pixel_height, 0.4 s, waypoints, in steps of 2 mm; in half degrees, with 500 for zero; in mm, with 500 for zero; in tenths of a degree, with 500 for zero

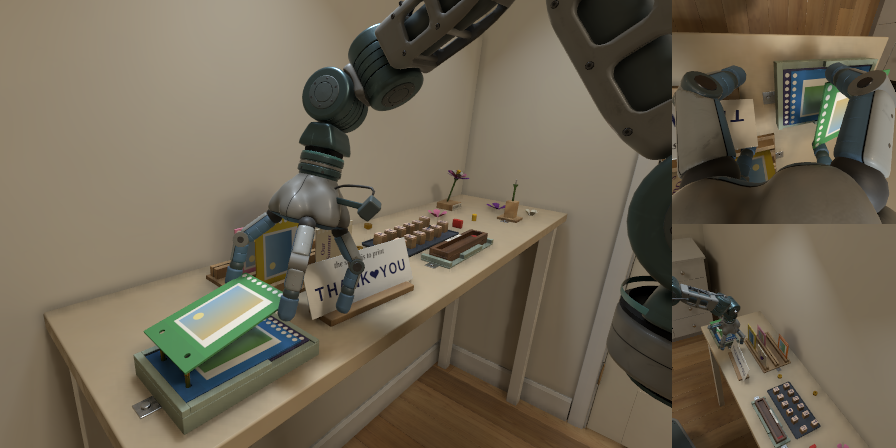R -52 236 467, -20 96 -22, -98 -21 -1, 134, tips 0 -74 158, 79 0 157, 0 79 157, -74 0 157. Base. Camera 1106, 1 29 96, 100 -4 0

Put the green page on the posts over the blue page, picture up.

R289293432499500501485t500499500i452500497m500450497r500500500
